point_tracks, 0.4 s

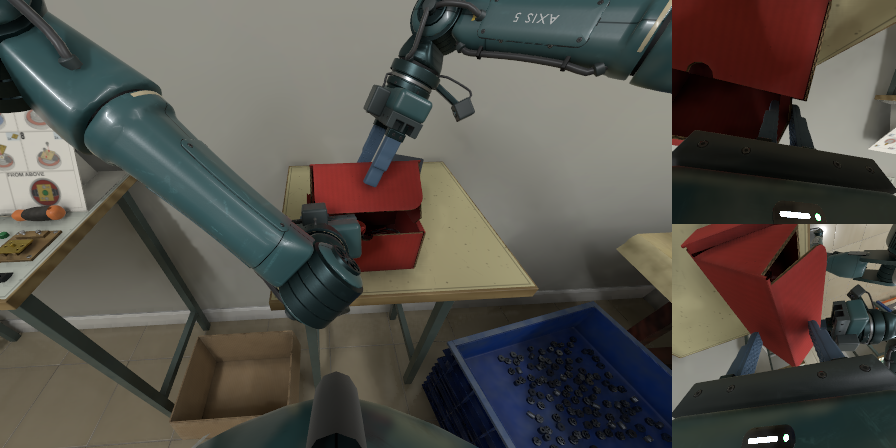R 52 -88 428, -39 81 43, 9 50 -86, 65. L -36 -11 444, -11 -32 94, -99 10 -8, 15. Base. Head 0 41. Camera 401, 0 -75 -66
0: (404.9, 92.0, 0.377)
1: (362.4, 160.5, 0.465)
2: (372.6, 177.8, 0.392)
10: (316.6, 245.3, 0.331)
11: (303.1, 217.5, 0.443)
12: (324.2, 215.5, 0.445)
base: (0.000, 0.000, 0.000)
head: (0.001, 0.720)

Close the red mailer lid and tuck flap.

0: (405.0, 93.2, 0.379)
1: (363.0, 161.0, 0.468)
2: (372.8, 178.5, 0.395)
10: (315.6, 242.8, 0.295)
11: (302.3, 223.6, 0.411)
12: (325.0, 221.6, 0.414)
